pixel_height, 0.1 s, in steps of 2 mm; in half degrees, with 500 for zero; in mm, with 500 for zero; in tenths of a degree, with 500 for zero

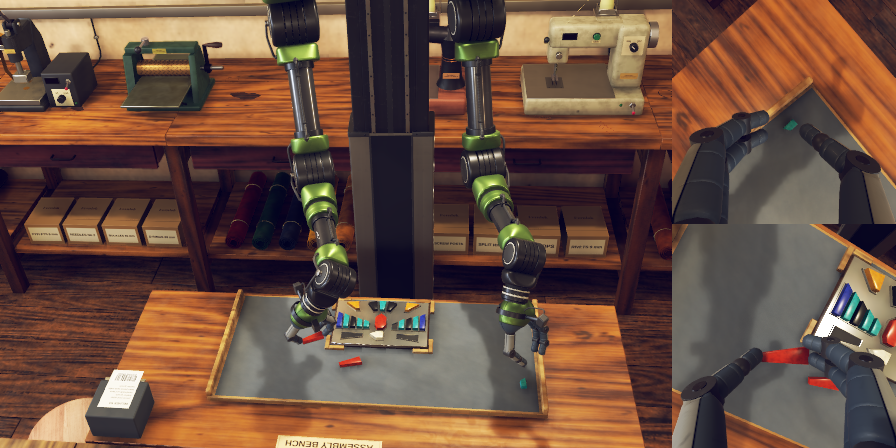R -160 1401 1389, -5 94 35, 90 -11 42, 46, tips 0 -32 145, 12 28 146, -12 34 147. L 348 1373 1263, 30 93 -21, -77 11 -63, 34, tips 0 26 145, 12 -25 146, -12 -25 147. Base. Camera 2356, -4 61 79, 100 7 0

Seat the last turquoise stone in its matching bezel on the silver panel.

R315327484495561492485t500503499i500500500m500494499 L529350496489471481499t500500500i500500500m500500499 B500500500
